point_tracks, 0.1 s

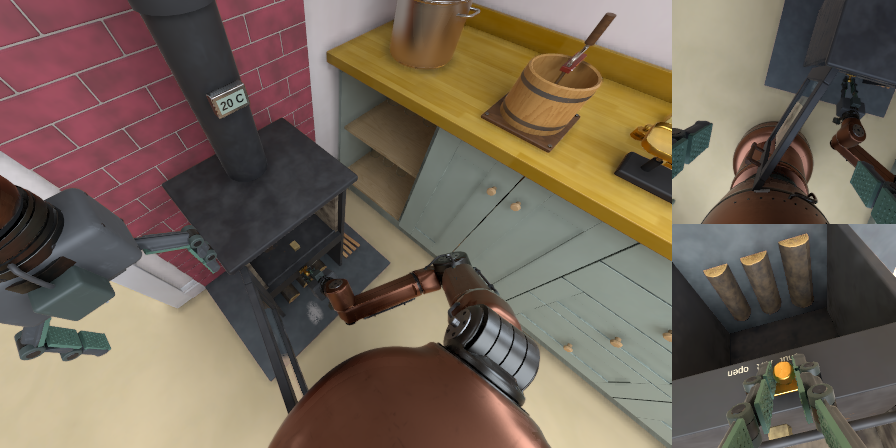R -112 202 1021, -47 -5 88, -73 59 -35, 22. L -231 104 339, 0 51 86, 73 -59 35, 138. Camera 1380, 0 -51 -86
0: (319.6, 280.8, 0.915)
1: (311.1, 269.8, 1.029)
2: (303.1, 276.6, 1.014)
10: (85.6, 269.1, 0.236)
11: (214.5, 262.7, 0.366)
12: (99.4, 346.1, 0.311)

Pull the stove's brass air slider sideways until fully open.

0: (325.2, 275.9, 0.924)
1: (314.1, 267.3, 1.034)
2: (310.4, 270.5, 1.026)
10: (85.8, 269.2, 0.235)
11: (214.6, 262.7, 0.366)
12: (99.4, 346.1, 0.311)
